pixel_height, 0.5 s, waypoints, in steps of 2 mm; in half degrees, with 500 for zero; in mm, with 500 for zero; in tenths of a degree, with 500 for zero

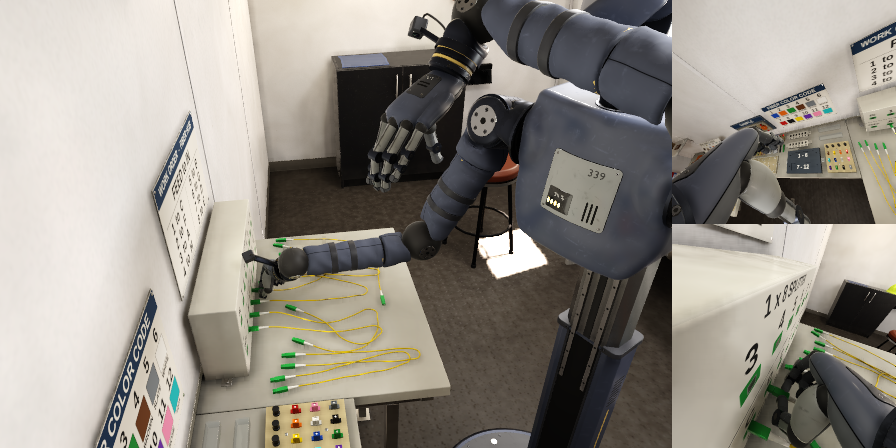R -239 848 1031, -42 91 -1, -12 -5 99, 0, tips 19 36 107, 19 55 109, 6 45 63, -10 43 56, -22 42 51. L 89 316 657, 0 100 0, 84 0 54, 96, tips 15 12 123, 21 -106 124, 4 -106 125, -13 -107 122, -28 -104 102. Base. Camera 1787, -2 53 85, 100 5 0

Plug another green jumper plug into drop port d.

R258291470500500500500t502519489i504482486r500500500l500500500 L406166736 B500500500
